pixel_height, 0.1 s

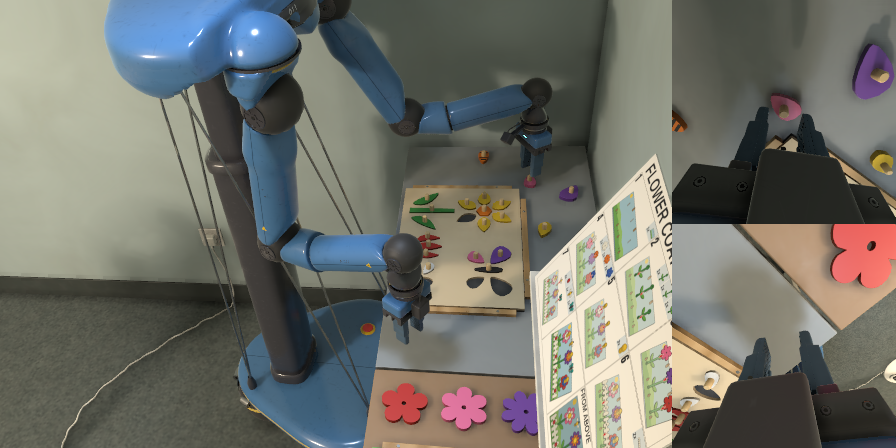R 12 1113 922, 0 100 0, -71 0 -71, 35. L 374 1132 1454, 0 100 0, 35 0 -94, 34. Base. Camera 1185, -8 65 75, 99 13 0

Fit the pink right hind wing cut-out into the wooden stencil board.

R409329072 L529169043500500500496 B500500500
